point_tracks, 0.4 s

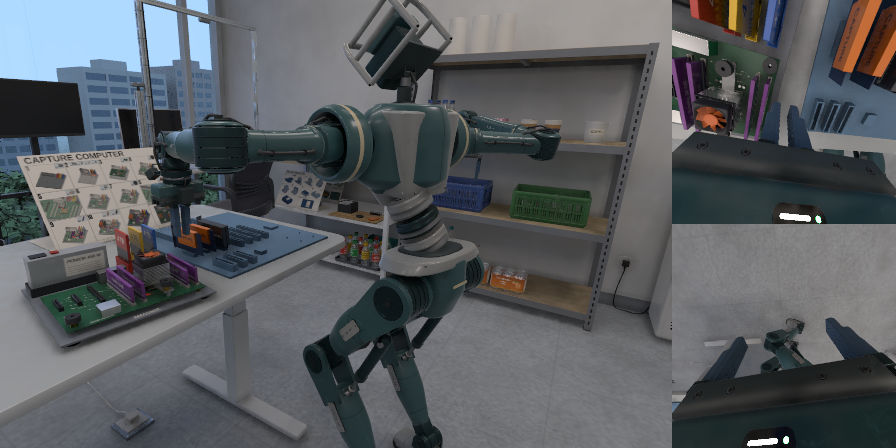R 469 -183 1472, -4 96 28, 91 15 -38, 110. L -380 17 953, -3 96 29, 64 -20 74, 12. Base. Camera 413, 3 -96 -28
0: (462.6, 142.7, 1.438)
1: (441.0, 173.0, 1.497)
2: (476.4, 176.6, 1.448)
10: (176.4, 181.6, 0.918)
11: (186.7, 228.4, 0.965)
12: (174.6, 231.2, 0.941)
base: (0.000, 0.000, 0.000)

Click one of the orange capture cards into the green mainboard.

0: (462.6, 142.7, 1.438)
1: (441.0, 173.1, 1.497)
2: (476.3, 176.6, 1.448)
10: (180.2, 172.6, 0.996)
11: (189.3, 216.2, 1.043)
12: (178.6, 218.7, 1.018)
